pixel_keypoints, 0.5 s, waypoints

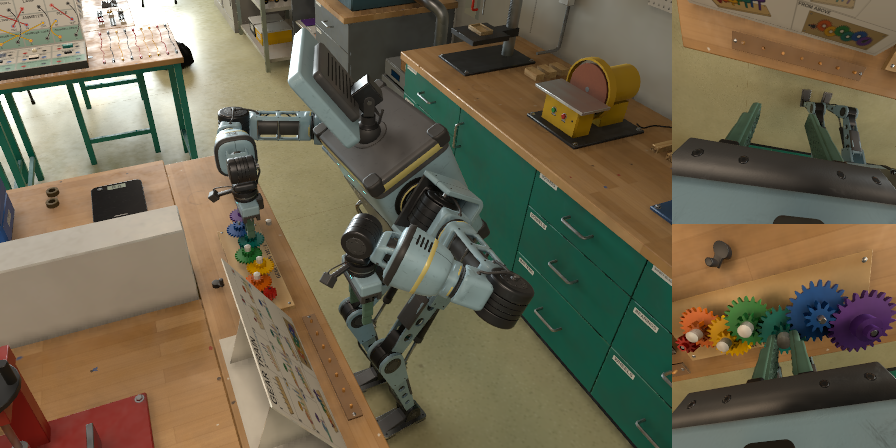R -245 20 1637, 1 79 62, -36 -57 74, 16. L 55 187 1279, 1 79 62, -36 -57 74, 60. Base. Camera 1131, -1 -79 -62

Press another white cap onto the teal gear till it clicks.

R409458500416517497411502503 L524565500 B500500500
